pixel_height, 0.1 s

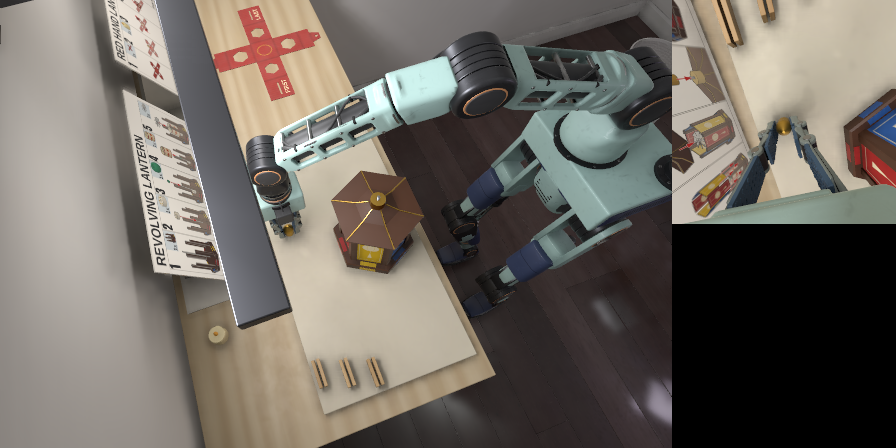R -135 851 381, 0 100 1, 94 0 35, 23. Base. Camera 893, -2 91 42, 100 3 0

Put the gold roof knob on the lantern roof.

R286221077500494500491 B500500500
